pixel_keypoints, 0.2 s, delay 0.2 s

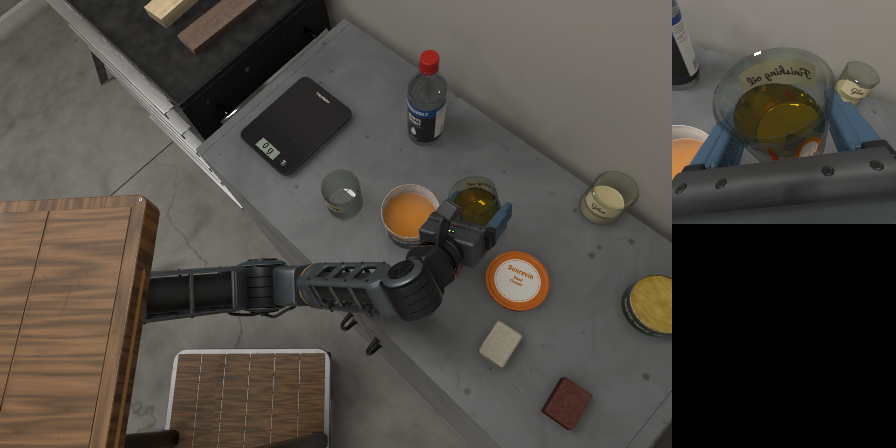R 246 -30 816, 61 -56 56, 77 25 -59, 79. Camera 932, -14 -36 -92

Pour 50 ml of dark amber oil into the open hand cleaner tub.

R581535513596469510641477504
